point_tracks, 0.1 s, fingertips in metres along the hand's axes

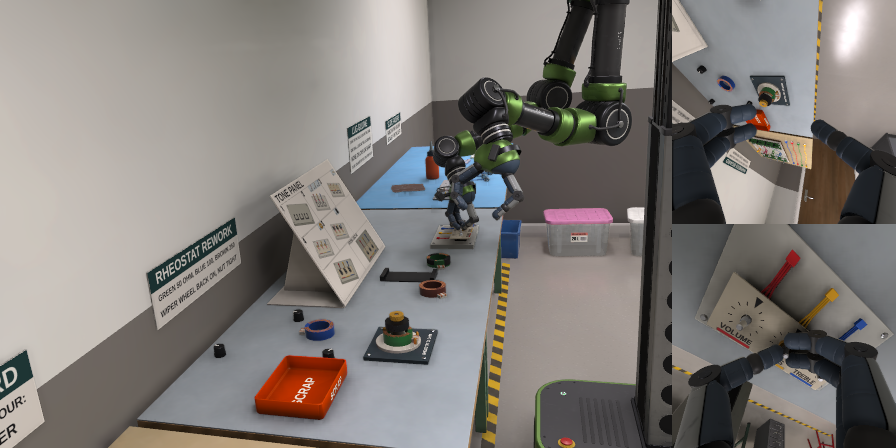R 372 17 1798, 9 96 27, -43 -21 88, 0, tips 0 -9 128, 12 9 131, -12 8 131. L 288 -25 1239, -33 94 -2, 84 29 -45, 56, tips 0 37 134, 12 -36 136, -12 -36 136. Base. Camera 572, -9 -96 -28
0: (460.7, 189.0, 1.765)
1: (464.1, 229.5, 1.789)
2: (459.9, 228.0, 1.806)
3 thumb: (0.000, -0.009, 0.128)
4 index: (0.012, 0.009, 0.131)
5 middle: (-0.012, 0.008, 0.131)
10: (497.0, 155.0, 1.241)
11: (495.5, 216.2, 1.221)
12: (460.0, 205.6, 1.256)
13 thumb: (0.000, 0.037, 0.134)
14 index: (0.012, -0.036, 0.136)
15 middle: (-0.012, -0.036, 0.136)
base: (0.000, 0.000, 0.000)

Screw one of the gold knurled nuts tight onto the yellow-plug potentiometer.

0: (460.9, 189.8, 1.766)
1: (464.3, 230.3, 1.790)
2: (460.3, 228.8, 1.807)
3 thumb: (0.000, 0.003, 0.120)
4 index: (0.012, -0.002, 0.124)
5 middle: (-0.012, -0.003, 0.124)
10: (497.0, 154.9, 1.241)
11: (495.2, 216.1, 1.222)
12: (460.0, 205.6, 1.256)
13 thumb: (0.000, 0.036, 0.134)
